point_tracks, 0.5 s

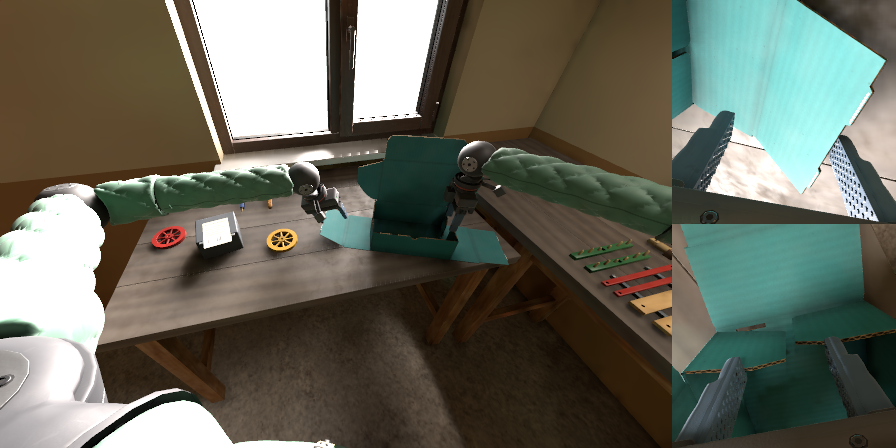R 359 -12 773, 0 73 68, -15 67 -73, 60. L -10 -24 830, 37 46 80, -93 17 33, 73. Base. Head 17 42. Camera 604, 0 -74 -67
0: (463.8, 186.9, 0.692)
1: (448.0, 210.8, 0.802)
2: (452.9, 227.8, 0.744)
10: (316.6, 196.1, 0.734)
11: (319.4, 218.3, 0.846)
12: (345.1, 213.4, 0.815)
base: (0.000, 0.000, 0.000)
head: (0.298, 0.733)

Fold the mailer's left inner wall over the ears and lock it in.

0: (462.3, 191.3, 0.701)
1: (446.7, 214.3, 0.812)
2: (451.6, 231.9, 0.751)
10: (326.4, 194.4, 0.723)
11: (332.6, 216.7, 0.832)
12: (355.2, 211.0, 0.801)
head: (0.296, 0.733)
